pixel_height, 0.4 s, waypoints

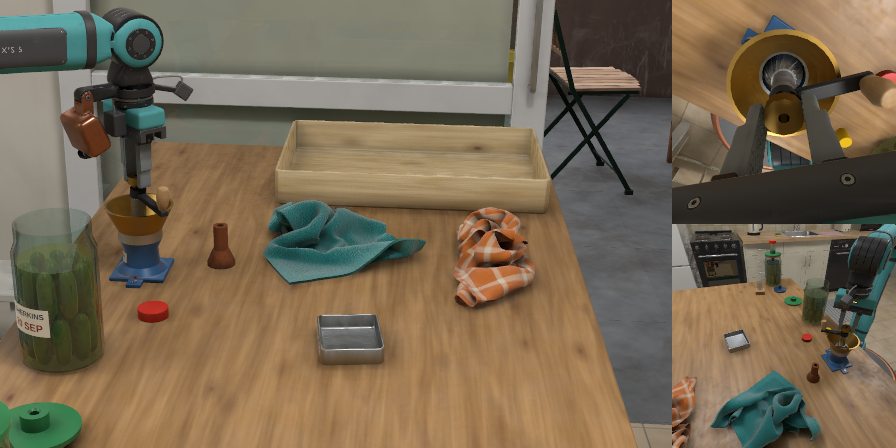R -310 601 1692, 0 100 0, 66 0 -75, 30. Camera 767, 1 37 93, 100 -1 0

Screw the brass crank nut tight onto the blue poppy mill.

R136177165500496500515
